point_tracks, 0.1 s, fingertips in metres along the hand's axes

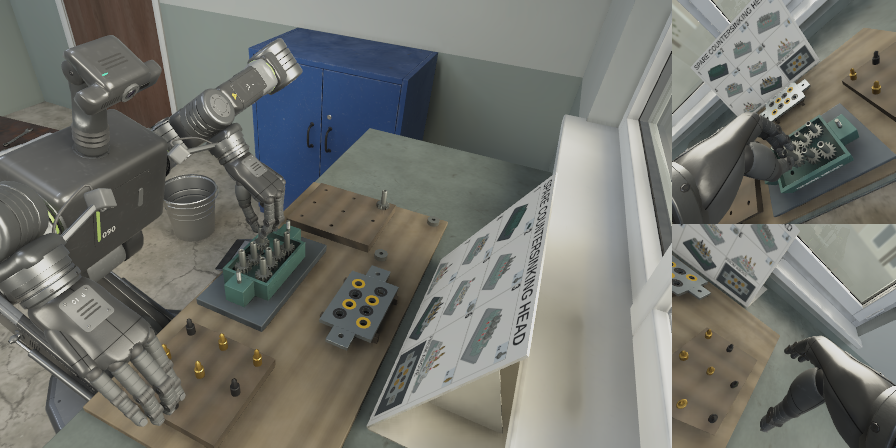R -236 177 526, -5 80 60, 90 29 -32, 96, tips 15 -12 123, 21 106 124, 4 106 125, -13 107 122, -28 104 102. L -141 6 844, -3 82 58, -90 -28 34, 3, tips 15 -38 124, 24 -58 126, 7 -54 125, -10 -41 61, -21 -40 56. Base. Camera 633, 5 -80 -60
0: (106.7, 303.3, 0.454)
1: (96.3, 355.5, 0.545)
2: (172.2, 395.1, 0.508)
3 thumb: (0.015, -0.012, 0.123)
4 index: (0.021, 0.106, 0.124)
5 middle: (0.004, 0.106, 0.125)
6 ring: (-0.013, 0.107, 0.122)
7 little: (-0.028, 0.104, 0.102)
10: (255.4, 169.7, 0.775)
11: (254.5, 224.6, 0.848)
12: (264.9, 228.1, 0.840)
13 thumb: (0.015, -0.038, 0.124)
14 index: (0.024, -0.058, 0.126)
15 middle: (0.007, -0.054, 0.125)
16 ring: (-0.010, -0.041, 0.061)
17 little: (-0.021, -0.040, 0.056)
base: (0.000, 0.000, 0.000)

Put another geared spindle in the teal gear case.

0: (107.0, 303.0, 0.455)
1: (96.5, 355.3, 0.545)
2: (172.3, 394.9, 0.508)
10: (253.3, 168.6, 0.776)
11: (255.3, 224.0, 0.849)
12: (264.3, 226.7, 0.842)
13 thumb: (0.016, -0.042, 0.123)
14 index: (0.024, -0.054, 0.124)
15 middle: (0.007, -0.053, 0.125)
